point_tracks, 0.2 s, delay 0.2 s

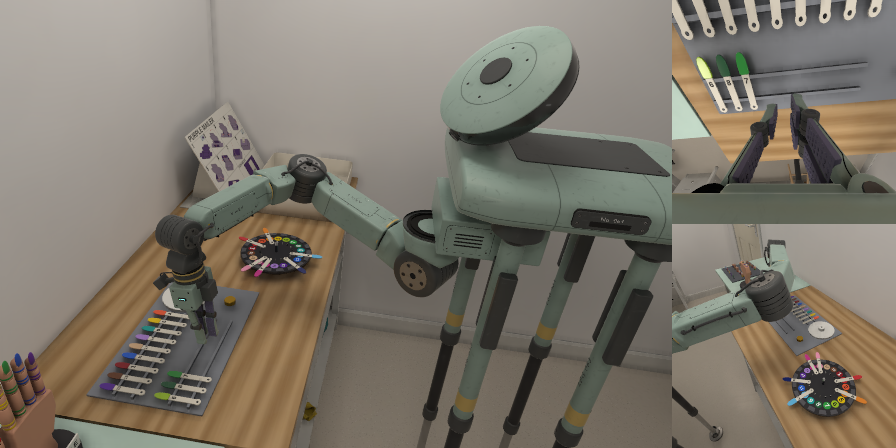R -287 236 1075, 6 88 48, 25 -48 84, 17. Base. Camera 853, 7 -86 -50
0: (191.9, 286.2, 1.018)
1: (199.0, 336.8, 1.060)
2: (207.0, 325.7, 1.090)
base: (0.000, 0.000, 0.000)

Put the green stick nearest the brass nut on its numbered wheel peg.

0: (180.6, 320.6, 0.989)
1: (189.8, 371.0, 1.031)
2: (196.6, 358.3, 1.062)
